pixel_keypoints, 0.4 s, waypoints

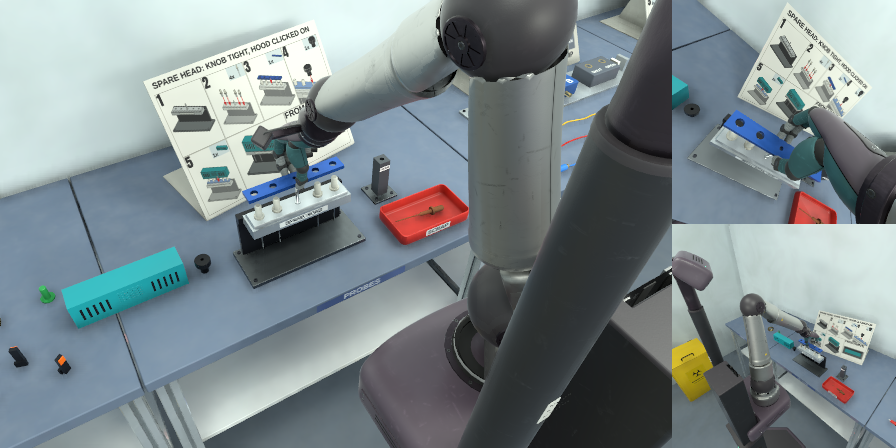R -73 -84 941, 0 70 71, -51 -61 61, 25, tips 15 27 124, 24 67 125, 7 67 125, -10 43 56, -22 42 51. Base. Camera 1657, 1 -70 -71

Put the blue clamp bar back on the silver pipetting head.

R455346505463438510455424500t501514496i499493498m500493498r500500500l500500500 B500500500
